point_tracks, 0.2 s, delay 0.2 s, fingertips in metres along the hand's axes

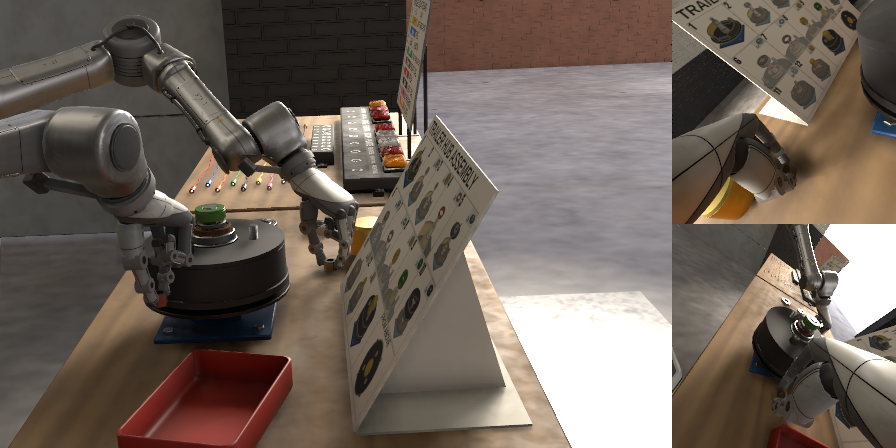R -219 81 1024, 4 95 29, 33 -29 90, 6, tips 16 35 133, 17 65 135, 7 49 67, -11 46 60. L -11 57 1373, 4 95 30, -86 -12 49, 6, tips 16 -36 134, 18 -68 135, 7 -48 68, -11 -47 60. Base. Camera 487, -4 -95 -30
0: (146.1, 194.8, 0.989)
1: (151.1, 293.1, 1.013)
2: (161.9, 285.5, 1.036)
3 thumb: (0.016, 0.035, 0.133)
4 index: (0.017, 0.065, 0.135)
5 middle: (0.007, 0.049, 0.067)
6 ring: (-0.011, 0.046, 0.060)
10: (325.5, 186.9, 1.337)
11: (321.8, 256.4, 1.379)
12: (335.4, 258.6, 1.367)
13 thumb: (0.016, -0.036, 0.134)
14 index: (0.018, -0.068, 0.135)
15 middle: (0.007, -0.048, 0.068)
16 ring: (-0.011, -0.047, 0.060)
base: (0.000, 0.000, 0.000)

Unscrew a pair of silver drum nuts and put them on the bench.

0: (148.8, 256.5, 1.008)
1: (153.5, 350.2, 1.035)
2: (164.2, 343.8, 1.052)
3 thumb: (0.019, 0.052, 0.128)
4 index: (0.020, 0.049, 0.129)
5 middle: (0.007, 0.049, 0.068)
6 ring: (-0.011, 0.047, 0.060)
10: (325.6, 187.0, 1.338)
11: (321.1, 256.4, 1.380)
12: (336.4, 258.8, 1.366)
13 thumb: (0.016, -0.033, 0.134)
14 index: (0.017, -0.071, 0.135)
